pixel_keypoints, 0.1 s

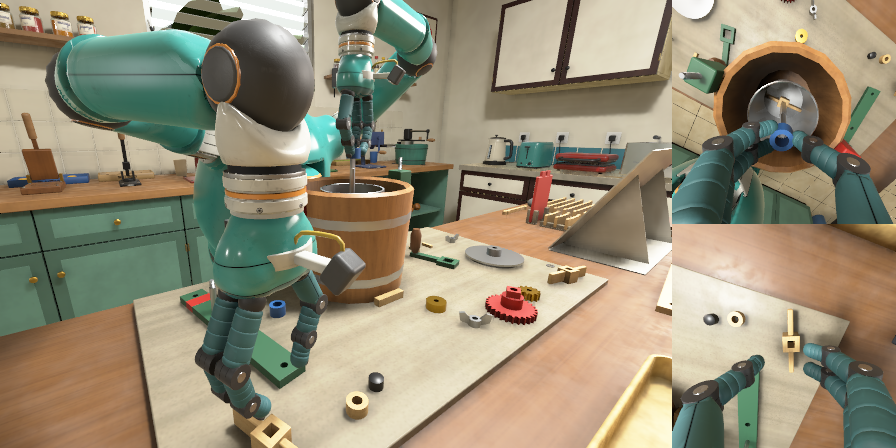R -52 129 277, -1 96 28, -57 23 -79, 42, tips 0 -30 146, 12 29 147, -12 29 147. L 32 -138 567, -1 96 28, -43 25 -87, 15, tips 0 16 145, 12 -15 146, -12 -17 146. Base. Camera 296, 0 -96 -28

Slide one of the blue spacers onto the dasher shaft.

R433526500465686506411754493t500500500i500500500m500500500 L517295509514401521518400498t500488496i500510496m500509497 B500500500
